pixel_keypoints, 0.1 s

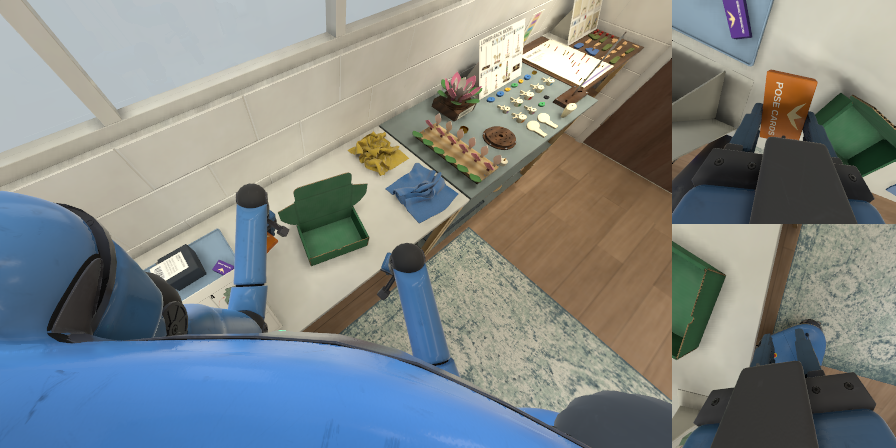R 185 154 810, 9 33 94, 90 38 -22, 32. L -239 49 851, -12 51 85, 62 -63 47, 58. Base. Head 13 60. Camera 962, 0 -50 -87

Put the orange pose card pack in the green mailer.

R563562500 L440490507450510502435527513 B500500500 E499500
